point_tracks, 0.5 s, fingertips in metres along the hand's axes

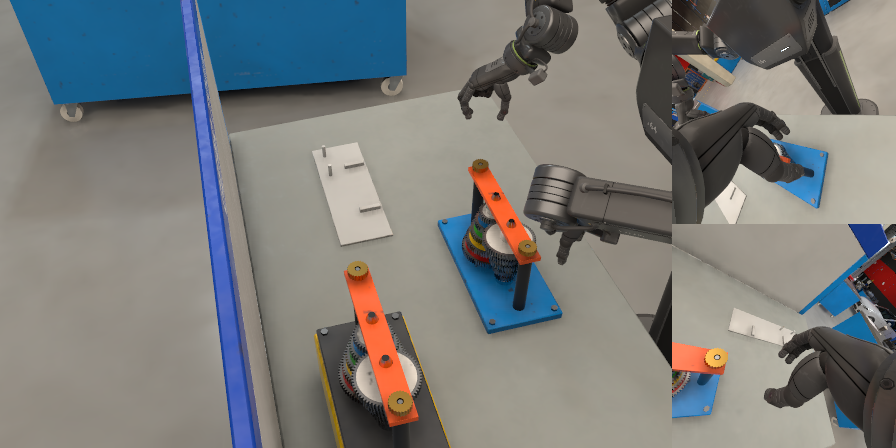R 280 -208 1351, 8 72 69, -95 -15 27, 45, tips 12 10 104, 20 68 105, 5 68 105, -8 34 56, -18 33 50. L 356 33 1095, 8 71 70, -51 63 -58, 45, tips 13 -11 105, 19 -67 106, 5 -68 106, -8 -34 55, -18 -33 50. Base. Camera 1047, -8 -71 -70
0: (488.2, 56.6, 1.268)
1: (501.3, 114.5, 1.343)
2: (466.4, 110.7, 1.360)
3 thumb: (0.012, 0.010, 0.104)
4 index: (0.020, 0.068, 0.105)
5 middle: (0.005, 0.068, 0.105)
6 ring: (-0.008, 0.034, 0.056)
7 little: (-0.018, 0.033, 0.050)
10: (580.5, 185.5, 1.011)
11: (561.0, 258.2, 1.076)
12: (574.7, 230.9, 1.114)
13 thumb: (0.013, -0.011, 0.105)
14 index: (0.019, -0.067, 0.106)
15 middle: (0.005, -0.068, 0.106)
16 ring: (-0.008, -0.034, 0.055)
17 little: (-0.018, -0.033, 0.050)
base: (0.000, 0.000, 0.000)

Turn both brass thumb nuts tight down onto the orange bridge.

0: (488.0, 56.5, 1.269)
1: (501.2, 114.4, 1.343)
2: (466.3, 110.5, 1.360)
3 thumb: (0.012, 0.010, 0.105)
7 little: (-0.017, 0.032, 0.050)
10: (580.6, 185.8, 1.010)
11: (561.3, 258.8, 1.074)
12: (575.0, 231.3, 1.112)
13 thumb: (0.012, -0.011, 0.105)
14 index: (0.019, -0.068, 0.106)
15 middle: (0.005, -0.068, 0.105)
